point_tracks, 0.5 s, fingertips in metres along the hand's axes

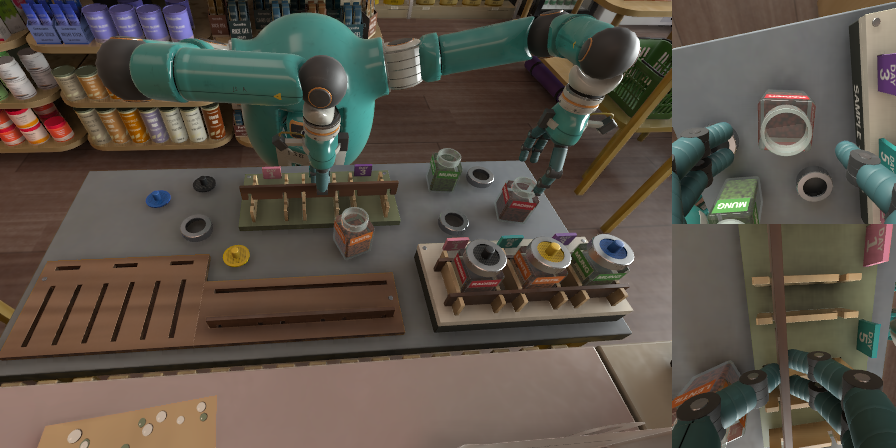R -30 -78 702, -5 53 85, -7 -85 53, 0, tips 0 -9 144, 12 8 146, -12 8 146. L 403 -108 712, -4 64 76, -16 75 -64, 82, tips 0 51 145, 12 -49 147, -12 -49 147. Base. Camera 595, 4 -63 -77
0: (320.5, 140.1, 0.600)
1: (320.1, 187.9, 0.697)
2: (319.6, 180.0, 0.707)
3 thumb: (0.000, -0.009, 0.144)
4 index: (0.012, 0.008, 0.146)
5 middle: (-0.012, 0.008, 0.146)
10: (566.1, 118.4, 0.620)
11: (539.0, 187.2, 0.679)
12: (528.8, 154.2, 0.744)
13 thumb: (0.000, 0.051, 0.145)
14 index: (0.012, -0.049, 0.147)
15 middle: (-0.012, -0.049, 0.147)
base: (0.000, 0.000, 0.000)

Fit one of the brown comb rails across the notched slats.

0: (320.4, 145.5, 0.609)
1: (320.1, 191.7, 0.706)
2: (319.6, 183.9, 0.717)
3 thumb: (0.000, 0.019, 0.126)
4 index: (0.012, -0.016, 0.133)
5 middle: (-0.012, -0.014, 0.134)
10: (566.1, 118.8, 0.620)
11: (539.0, 187.7, 0.679)
12: (528.8, 154.4, 0.745)
13 thumb: (0.000, 0.050, 0.146)
